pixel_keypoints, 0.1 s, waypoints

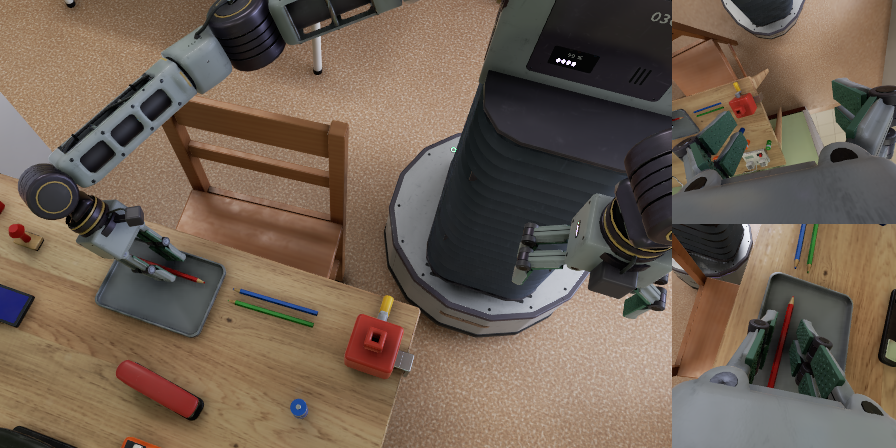R -302 70 1013, 56 51 65, -33 86 -40, 28. L 273 65 658, 1 41 91, 95 29 -14, 112. Camera 987, 0 -41 -91

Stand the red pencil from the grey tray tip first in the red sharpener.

R275508502336541502324577502 L783523500794609500679557500
